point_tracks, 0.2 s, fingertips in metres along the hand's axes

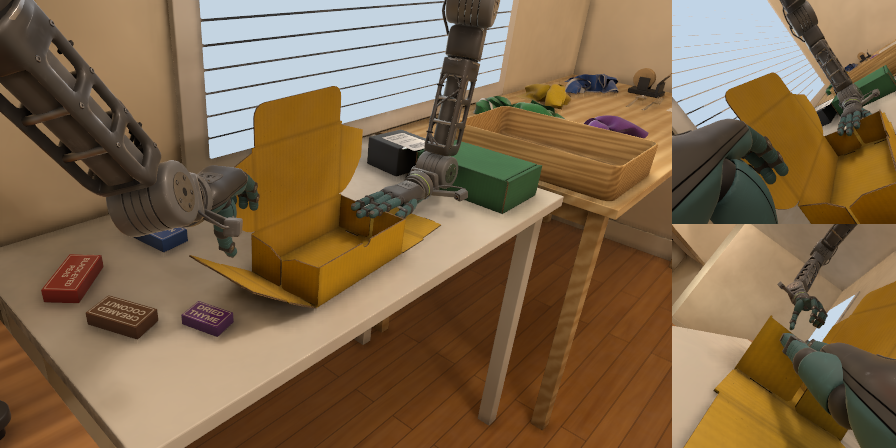R 97 28 1130, -44 89 -6, -49 -30 -82, 28, tips 55 104 74, 26 144 96, 5 150 106, -16 146 97. L -138 2 809, 9 57 82, -23 81 -54, 68, tips 15 -5 124, 21 -88 126, 4 -88 125, -12 -88 122. Base. Camera 1271, 4 -89 -46
0: (408.8, 184.0, 1.137)
1: (387.7, 240.2, 1.150)
2: (377.8, 233.6, 1.110)
3 thumb: (0.055, 0.104, 0.074)
4 index: (0.026, 0.144, 0.096)
5 middle: (0.005, 0.150, 0.106)
6 ring: (-0.016, 0.146, 0.097)
10: (217.7, 170.5, 0.710)
11: (229.2, 249.6, 0.785)
12: (248.7, 200.1, 0.832)
13 thumb: (0.015, -0.005, 0.124)
14 index: (0.021, -0.088, 0.126)
15 middle: (0.004, -0.088, 0.125)
16 ring: (-0.012, -0.088, 0.122)
base: (0.000, 0.000, 0.000)

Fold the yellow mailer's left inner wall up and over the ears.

0: (409.7, 187.6, 1.136)
1: (388.4, 243.1, 1.146)
2: (381.4, 239.3, 1.118)
4 index: (0.034, 0.136, 0.104)
5 middle: (0.004, 0.150, 0.106)
6 ring: (-0.020, 0.137, 0.106)
10: (184.5, 190.2, 0.684)
11: (200.1, 271.7, 0.756)
12: (228.0, 220.7, 0.803)
15 middle: (0.004, -0.089, 0.126)
16 ring: (-0.012, -0.089, 0.122)
